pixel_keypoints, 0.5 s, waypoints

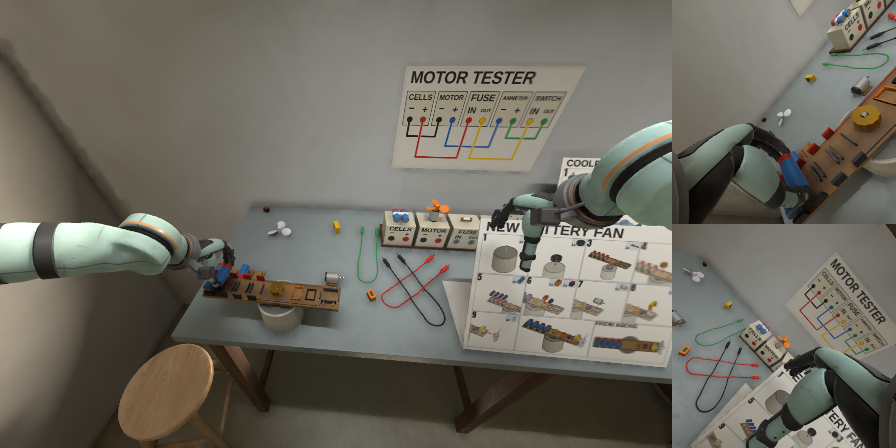R 288 30 402, 1 77 63, 7 -63 77, 81, tips 13 -10 103, 18 89 104, 3 90 105. L -250 106 535, 1 77 63, -13 63 -77, 44, tips 13 -11 105, 18 -67 105, 4 -67 105. Base. Camera 1398, -1 -77 -64

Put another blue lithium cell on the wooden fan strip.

R711429502687560501658497501t500500500i500500500m500500500 L370518518384589529393564506t501479496i500514498m500508499 B500500500
